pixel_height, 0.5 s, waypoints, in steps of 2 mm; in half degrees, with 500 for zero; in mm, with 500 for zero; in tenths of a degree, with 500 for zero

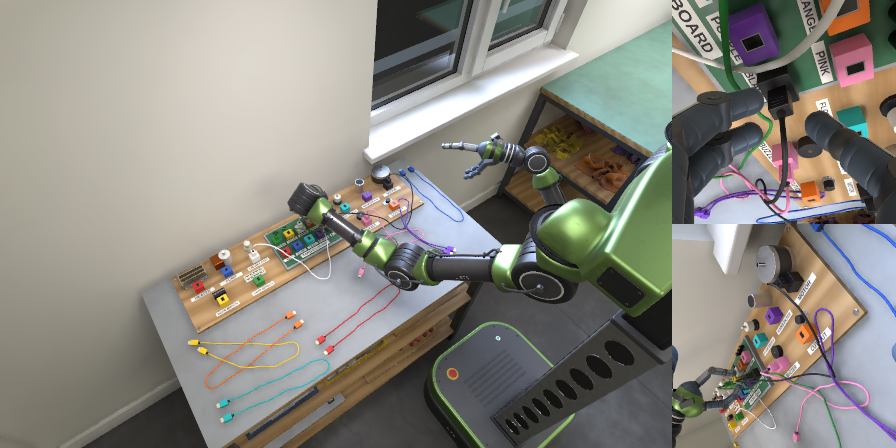R 387 971 1000, -70 62 36, 63 77 -10, 126, tips 0 -75 145, 12 74 146, -12 74 146. L -51 1099 868, 29 95 12, -15 -8 99, 25, tips 0 21 145, 12 -20 147, -12 -20 146. Base. Camera 1995, -1 79 61, 100 2 0

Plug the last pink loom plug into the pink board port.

R457160512500500500500t500500500i500500500m500499500 L330218465537488563501t500500500i500500500m500500500 B500500500
